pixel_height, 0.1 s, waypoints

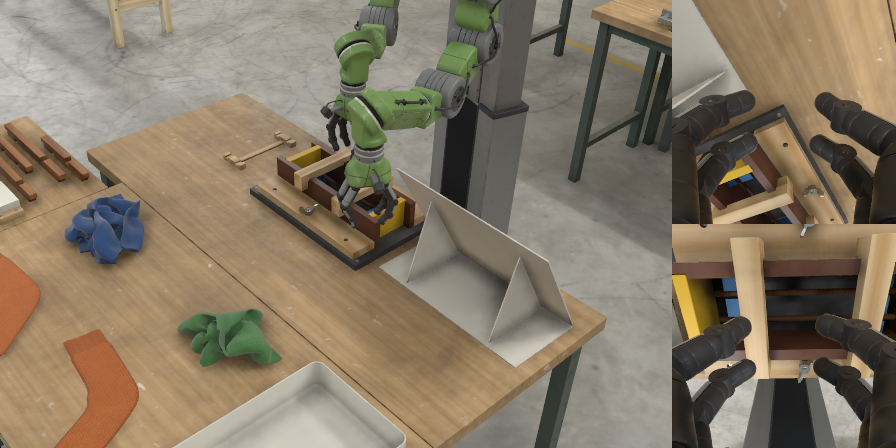R 42 1072 1736, -2 100 -3, -65 1 76, 45, tips 19 -30 146, 18 31 146, -18 31 146, -18 -31 146. L 72 1054 1436, 0 100 0, -98 0 -22, 42, tips 18 29 147, 18 -29 146, -18 -29 147, -18 29 147. Base. Camera 1273, 0 60 80, 100 -1 0

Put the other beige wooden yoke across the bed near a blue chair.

R339129240500500502499t500501500i500500500m500500500r500500500 L366215220500500500499t500500500i500501500m500500500r500500500 B500500500
